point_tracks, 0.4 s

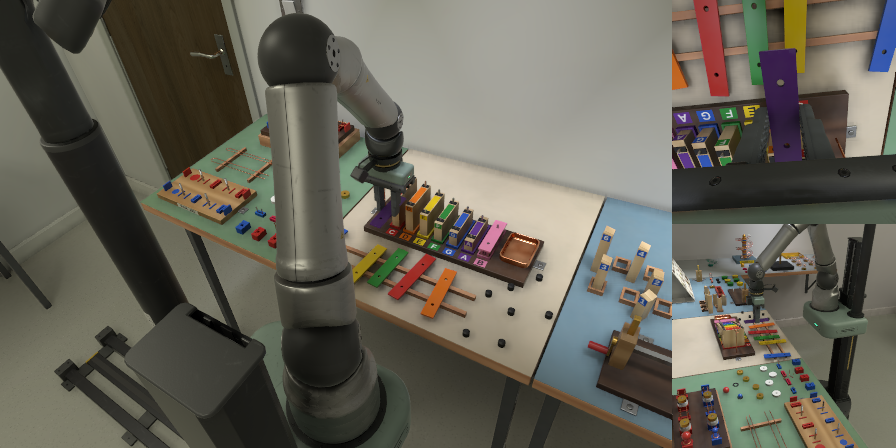R 118 -37 1053, 12 75 65, -81 -31 50, 27. Base. Camera 810, -12 -75 -65
0: (384.7, 162.4, 0.975)
1: (396.3, 209.8, 1.042)
2: (378.2, 203.6, 1.065)
base: (0.000, 0.000, 0.000)

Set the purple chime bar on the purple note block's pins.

0: (437.6, 155.4, 0.963)
1: (445.3, 203.6, 1.030)
2: (427.0, 198.0, 1.052)
